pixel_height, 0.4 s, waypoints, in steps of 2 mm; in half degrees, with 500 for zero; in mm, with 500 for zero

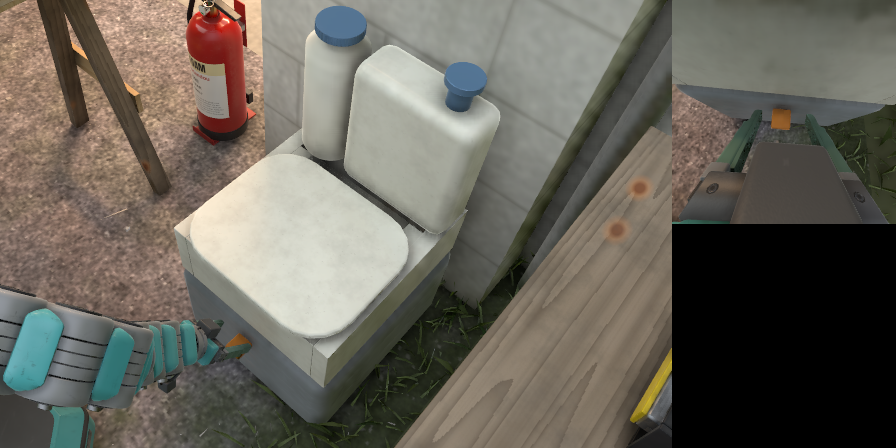R -122 1159 529, 40 79 47, 76 0 -65, 64. Camera 1447, 6 82 57, 100 -7 0

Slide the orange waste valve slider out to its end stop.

R235343118503500498500
